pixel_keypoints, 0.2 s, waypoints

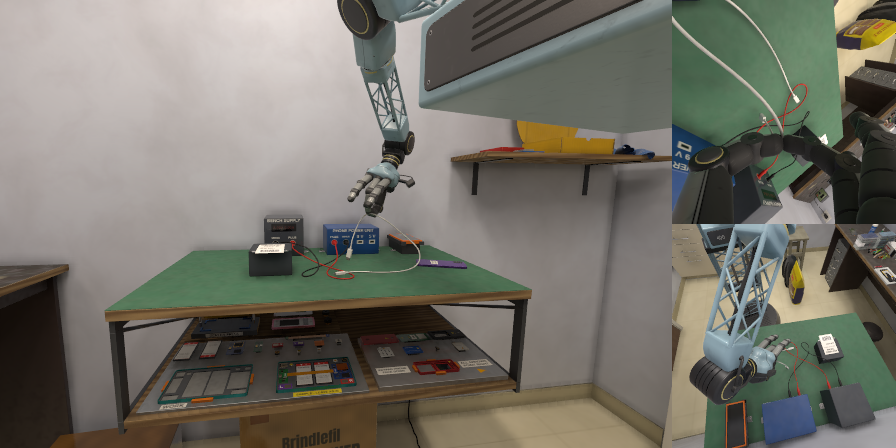R 104 -37 967, -41 88 -25, -32 -39 -86, 0, tips 0 -13 158, 30 94 176, 0 6 162, -30 94 176. Camera 1076, 1 -99 -12

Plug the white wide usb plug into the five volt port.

R545434501532483501531479501t500503498i500506497m500493496r500506497
